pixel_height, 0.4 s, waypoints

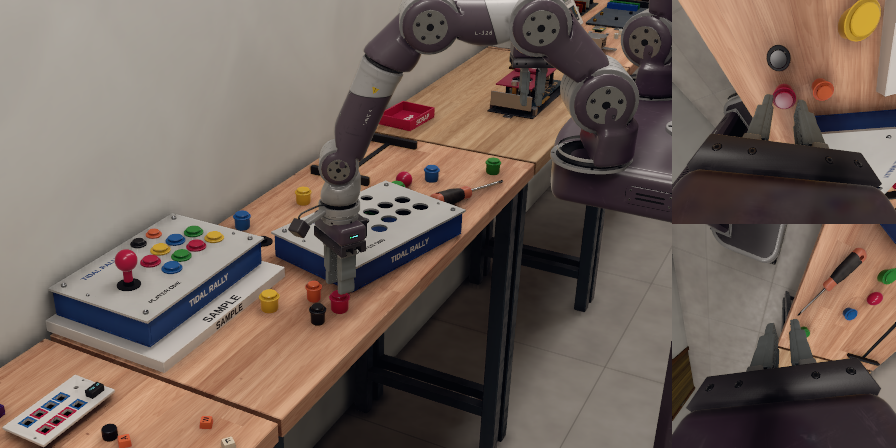R 403 666 1924, 0 100 0, -100 0 1, 20. L 0 834 1458, 0 100 0, -50 0 87, 32. Base. Camera 893, 0 44 90, 100 1 0

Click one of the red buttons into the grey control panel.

R530098227500500500500 L339289040 B500500500
